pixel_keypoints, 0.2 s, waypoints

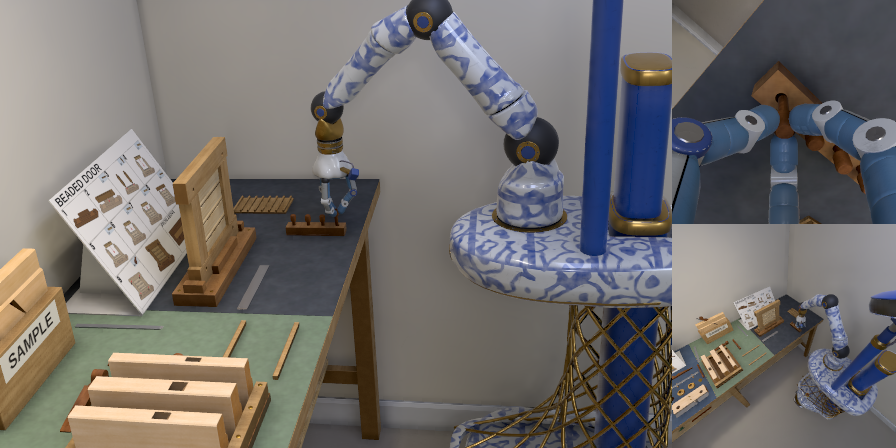R -2 -37 2029, 7 90 43, -99 10 -4, 9, tips 0 -12 146, 11 6 146, -11 6 146. Base. Camera 908, -8 -90 -43

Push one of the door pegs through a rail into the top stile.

R497388491501459492492459493t500510495i487493493m514493492 B500500500
